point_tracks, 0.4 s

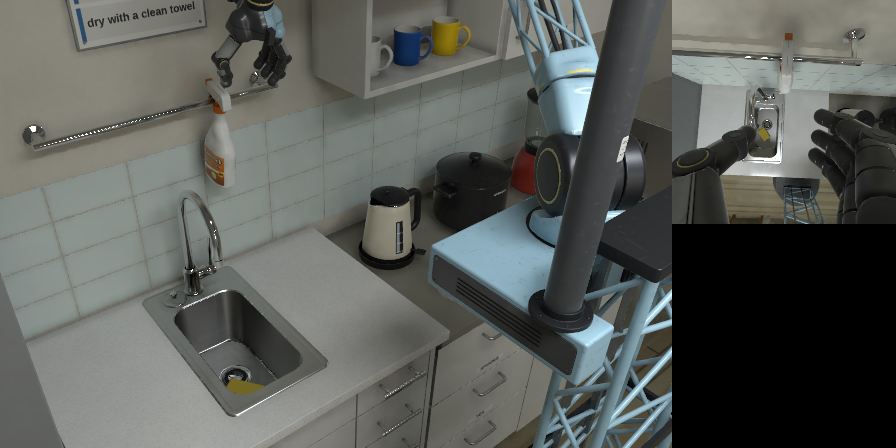R -193 -327 1377, -23 62 75, 79 -33 51, 74, tips 0 -50 176, 30 47 178, 0 48 178, -30 47 178. Camera 2040, 0 -84 -55
0: (253.4, 25.6, 1.287)
1: (227.0, 77.2, 1.353)
2: (264.5, 68.2, 1.401)
3: (0.000, -0.050, 0.176)
4: (0.030, 0.047, 0.178)
5: (0.000, 0.048, 0.178)
6: (-0.030, 0.047, 0.178)

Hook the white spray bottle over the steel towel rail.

0: (254.4, 25.2, 1.284)
1: (228.1, 77.5, 1.349)
2: (265.9, 68.3, 1.398)
4: (0.030, 0.048, 0.178)
6: (-0.030, 0.048, 0.178)
